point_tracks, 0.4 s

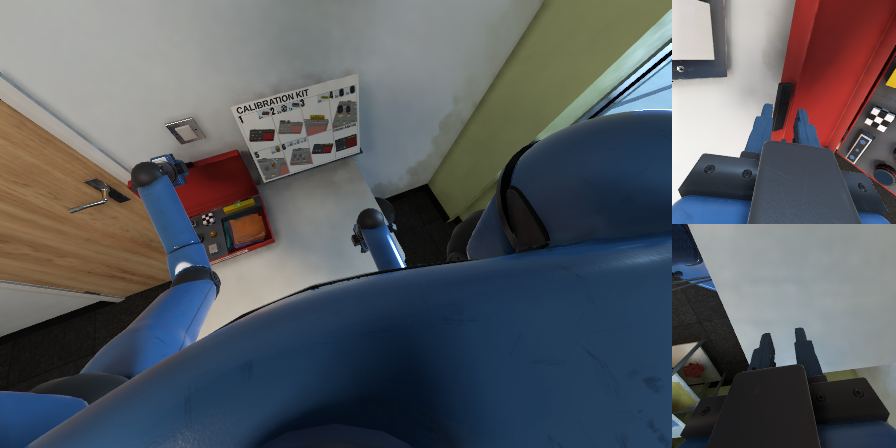R 100 82 880, 0 41 91, -38 -85 38, 28. L -537 -191 799, -27 -31 91, 27 89 38, 28. Base. Head -22 66. Camera 942, 0 -41 -91
0: (365.1, 232.9, 0.770)
1: (364.1, 250.2, 0.871)
2: (358.8, 239.1, 0.889)
10: (165.5, 171.3, 0.689)
11: (183.1, 174.4, 0.808)
12: (175.8, 160.7, 0.790)
base: (0.000, 0.000, 0.000)
head: (-0.384, 1.152)

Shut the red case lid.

0: (365.1, 232.9, 0.770)
1: (364.1, 250.2, 0.871)
2: (358.9, 239.1, 0.889)
10: (168.6, 170.4, 0.704)
11: (186.3, 175.2, 0.825)
12: (177.4, 158.4, 0.802)
